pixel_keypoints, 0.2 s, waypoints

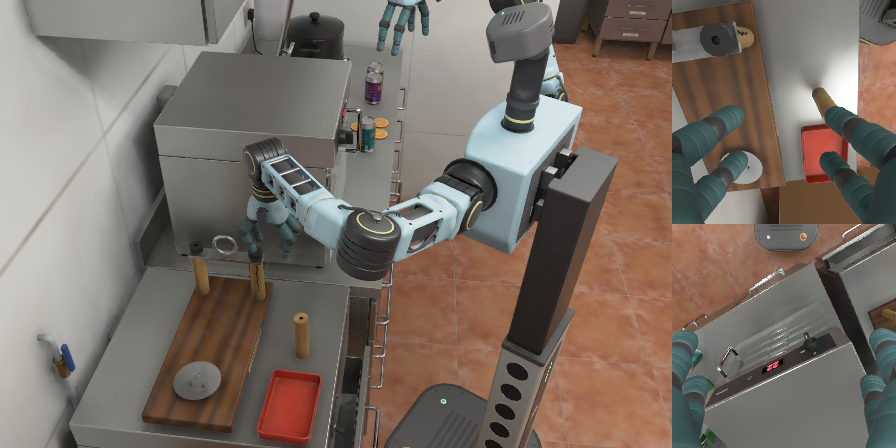R 149 -411 1423, -1 77 63, -58 51 -63, 112, tips 19 -66 131, 19 66 131, -19 66 131, -19 -66 131. L -137 44 1372, -1 77 63, 96 18 -21, 53, tips 19 35 131, 19 -35 131, -19 -35 131, -19 35 131. Base. Camera 1178, 1 -77 -64

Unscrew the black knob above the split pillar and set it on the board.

R572143499583207499552236499 L433461499453534499419524500t500500500 B524505453
